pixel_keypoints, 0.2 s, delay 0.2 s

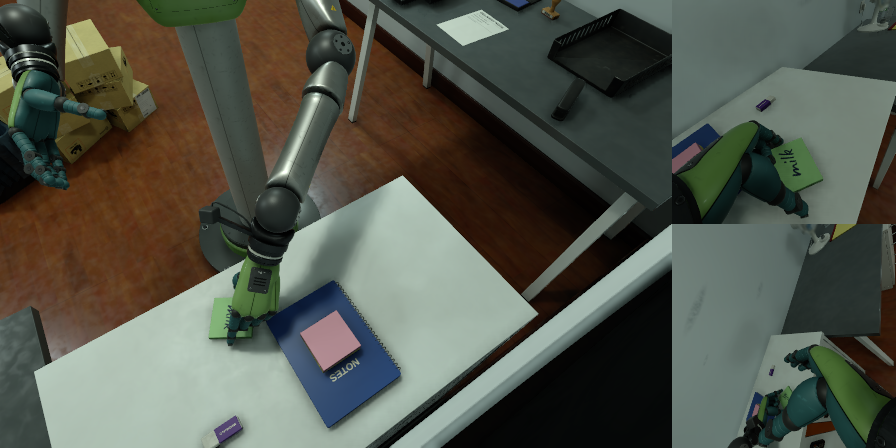R -382 -114 584, 84 53 -9, -54 84 -9, 96, tips 15 -12 123, 21 106 124, 4 106 125, -13 107 122, -28 104 102. L -183 162 727, -41 52 75, -2 -83 56, 63, tips 15 8 124, 15 -96 126, 6 -43 75, -10 -40 66, -21 -39 60. Camera 714, 1 -56 -83

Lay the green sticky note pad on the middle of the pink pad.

R177321500 L413595510400600510395669507t500499500i500495498m500500500r500500499l500500500
